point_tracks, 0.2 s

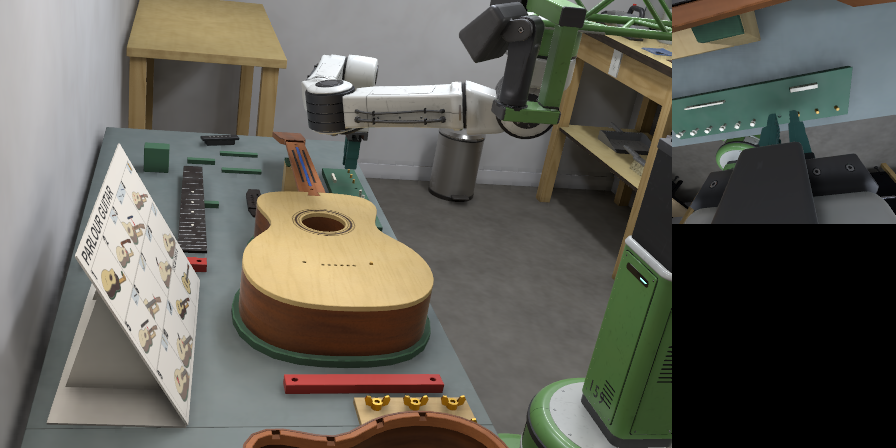R 34 -151 2004, -12 91 40, -17 -42 89, 17. Base. Camera 1624, 12 -90 -41
0: (355.3, 114.2, 1.955)
1: (350.3, 164.0, 1.988)
2: (347.5, 158.7, 2.021)
base: (0.000, 0.000, 0.000)

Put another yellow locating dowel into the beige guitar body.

0: (357.4, 116.1, 1.980)
1: (352.2, 165.2, 2.013)
2: (349.5, 159.8, 2.046)
